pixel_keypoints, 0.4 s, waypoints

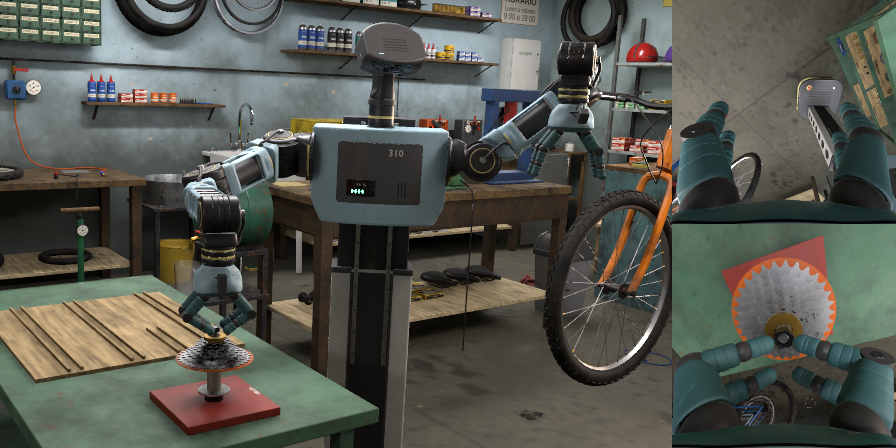R -213 200 1406, -4 98 18, 95 -2 32, 15, tips 19 -16 109, 19 16 109, -19 15 109, -19 -15 109. L 464 -107 1586, -4 98 18, -100 -5 2, 112, tips 19 66 131, 19 -66 131, -19 -66 131, -19 66 131. Base. Camera 595, 4 -98 -17

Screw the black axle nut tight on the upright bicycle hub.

R390566509386666503392658515t500501501i500500500m500499500r500500500 L733330500695417500760421500 B500500500
